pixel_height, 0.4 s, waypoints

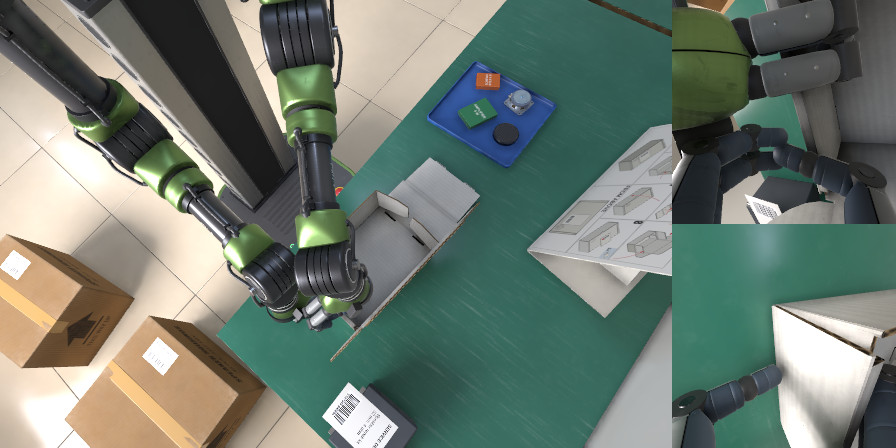R -119 830 125, 40 90 20, 60 -42 68, 12, tips 0 -10 127, 12 19 130, -12 18 131. L -98 765 67, -39 87 -32, 83 48 30, 0, tips 0 0 124, 12 -5 130, -12 -6 130. Base. Camera 846, -10 94 32, 99 11 0

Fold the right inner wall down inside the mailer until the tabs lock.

R321294017500500500511t500490501i500505500m500502499 L327318061500501503501t500506504i500502500m500502500 B500500500
